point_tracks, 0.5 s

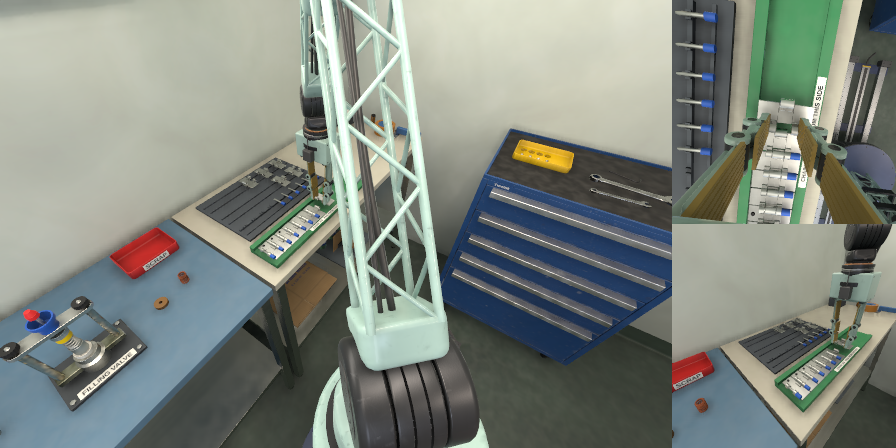R -56 -107 1045, 0 72 70, 82 40 -41, 41. Camera 726, 0 -72 -70
0: (318.2, 165.5, 0.962)
1: (312.9, 190.7, 1.058)
2: (326.3, 196.8, 1.033)

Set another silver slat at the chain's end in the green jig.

0: (318.3, 169.1, 0.971)
1: (314.1, 194.2, 1.065)
2: (325.3, 199.3, 1.044)
